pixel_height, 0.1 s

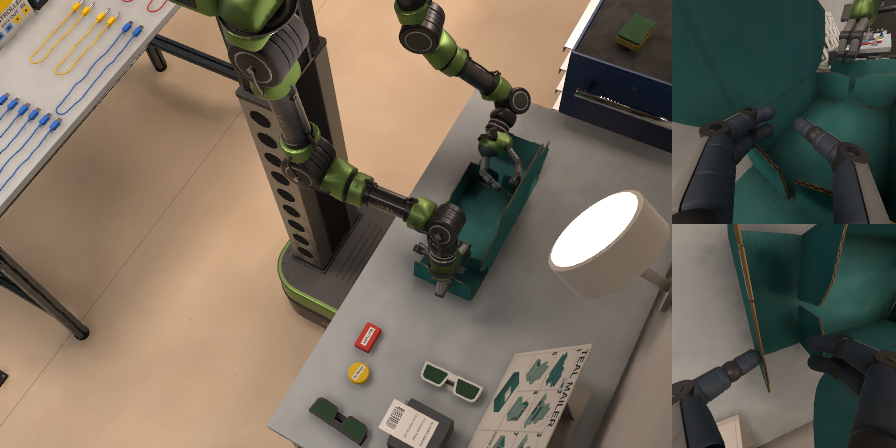R 87 1750 838, 26 94 24, 45 -34 83, 45, tips 0 -32 130, 12 30 131, -12 31 131. L 230 1746 1084, 13 14 -98, -97 23 -9, 21, tips 0 20 146, 12 -18 146, -12 -18 147. Base. Camera 1832, -10 86 49, 99 12 0

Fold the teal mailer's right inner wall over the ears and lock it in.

R462258087496500501501i500501500m500500501 L503183082498500500499t500501500i500500500m500502500 B500500500
